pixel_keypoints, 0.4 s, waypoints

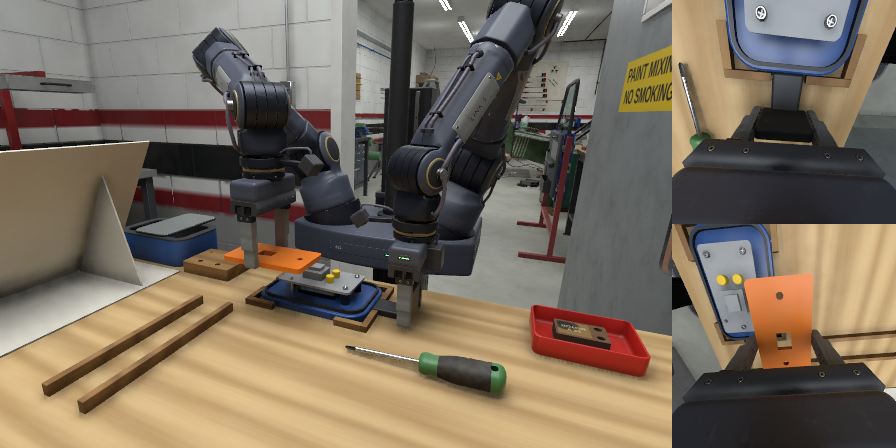R -110 44 611, -1 96 27, -41 25 -88, 75. L 119 137 613, 0 96 28, 42 -25 87, 64. Base. Camera 1198, 1 -96 -28

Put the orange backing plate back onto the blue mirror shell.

R476431574488524559464546583 L577521499577611493566642507 B500500500
